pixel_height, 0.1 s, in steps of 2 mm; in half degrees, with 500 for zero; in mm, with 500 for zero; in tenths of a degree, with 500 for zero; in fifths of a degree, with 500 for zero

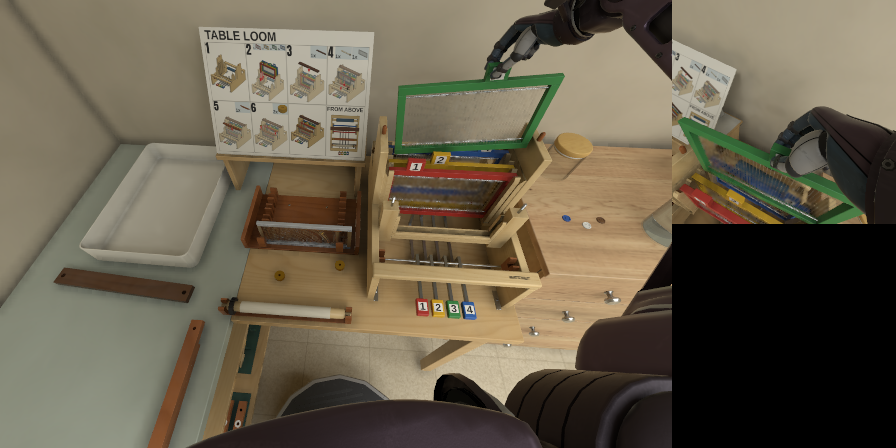R 292 278 534, -39 92 5, 5 -4 100, 7, tips 12 28 105, 19 48 105, 7 47 105, -9 36 47, -18 35 43. Base. Head -10 56. Camera 1488, 0 83 56, 100 0 0

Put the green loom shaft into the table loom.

R493067605501499502493t501517494i499494497m498489494r500499500l500500500 B500500500
